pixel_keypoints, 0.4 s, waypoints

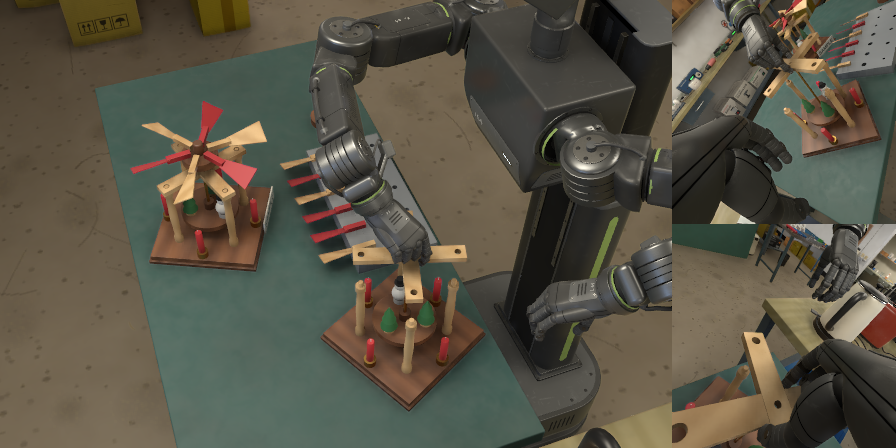R 117 45 1281, 14 55 82, 72 51 -47, 24, tips 12 13 104, 12 63 105, 5 37 53, -9 36 47, -18 35 43. L 320 143 1156, 1 65 76, 96 20 -19, 36, tips 12 -15 104, 18 -63 105, 3 -64 105, -10 -64 102, -23 -66 92. Base. Camera 1233, -1 -66 -75

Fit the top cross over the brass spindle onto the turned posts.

R566481504565537501579551507t502512498i502488498m500500500r500499501l500500500 L740572500742655500700641500t500500500i500500500m500500500r500499500 B500500500
